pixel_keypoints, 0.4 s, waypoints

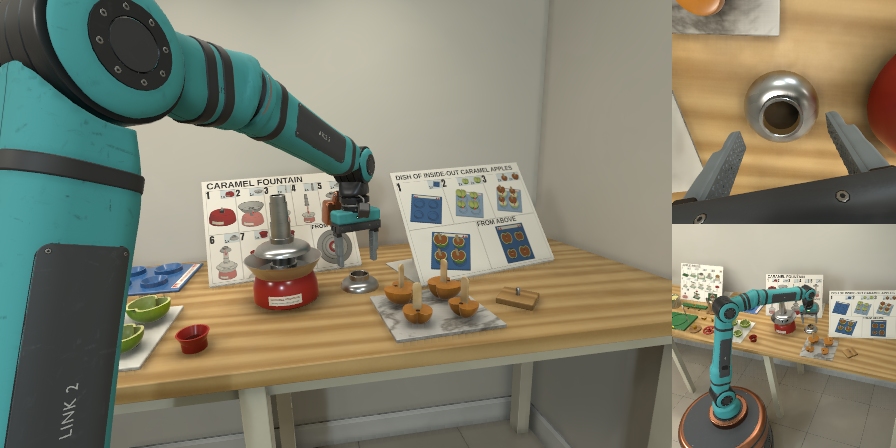R 52 83 839, 6 98 21, -91 13 -38, 78. Base. Camera 337, -6 -98 -21

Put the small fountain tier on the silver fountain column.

R518484503536551502504561505 B500500500
